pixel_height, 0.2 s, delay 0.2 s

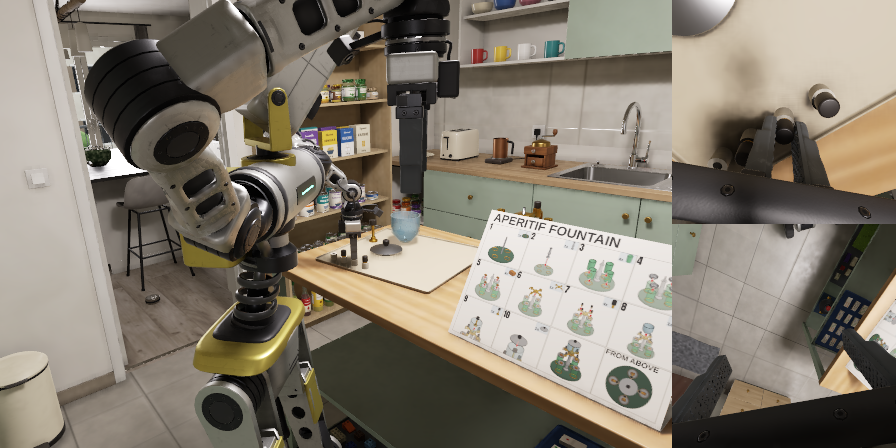R 84 93 503, 0 100 0, 23 0 97, 110. L 33 514 1364, 0 100 0, -1 0 -100, 17. Base. Camera 555, -1 29 96, 100 5 0

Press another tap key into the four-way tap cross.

L353250053500500500496 B500500500
